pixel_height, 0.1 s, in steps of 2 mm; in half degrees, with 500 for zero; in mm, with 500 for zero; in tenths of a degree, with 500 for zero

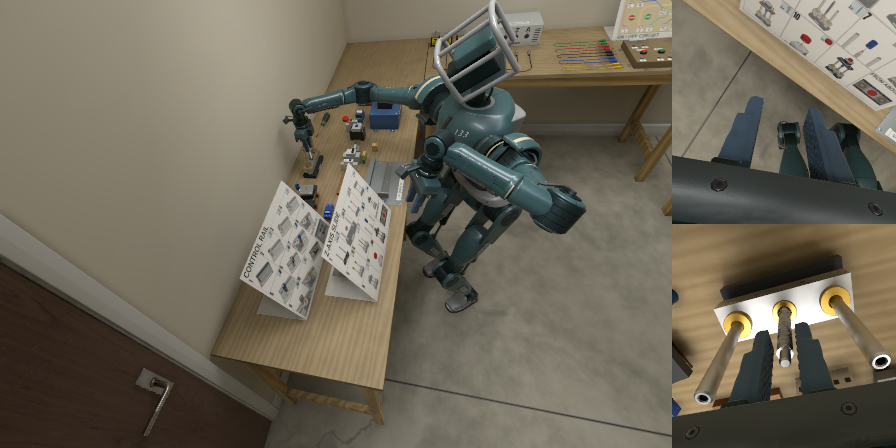R -286 962 1278, 0 100 0, 26 0 97, 20. L 107 752 670, -30 95 -5, -17 0 99, 35. Base. Camera 1912, -12 76 63, 99 16 0

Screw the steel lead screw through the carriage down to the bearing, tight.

R307146475500445500500 L412203580 B500500500
